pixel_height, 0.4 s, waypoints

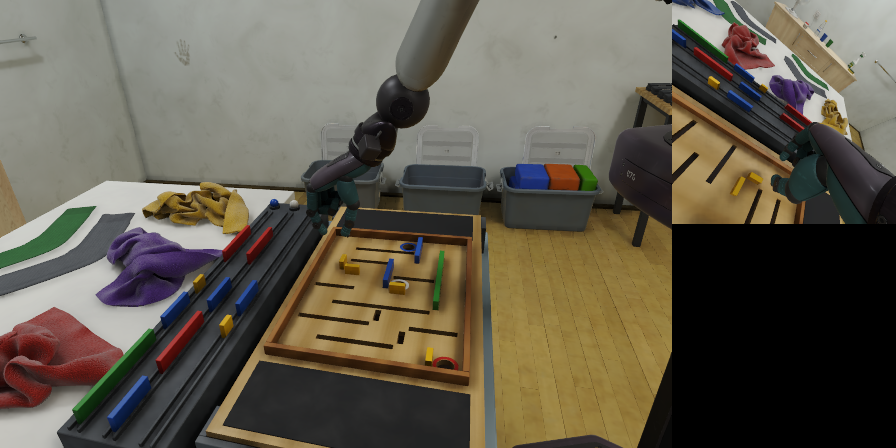R -23 354 679, 1 100 -1, -96 1 28, 12, tips 15 28 124, 15 66 125, 6 43 74, -10 40 66, -22 39 60. Base. Camera 481, -3 45 89, 100 6 0

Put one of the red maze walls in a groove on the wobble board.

R261227101500498501501t500500499i500500500m500500500r500500500l500500500 B500500500
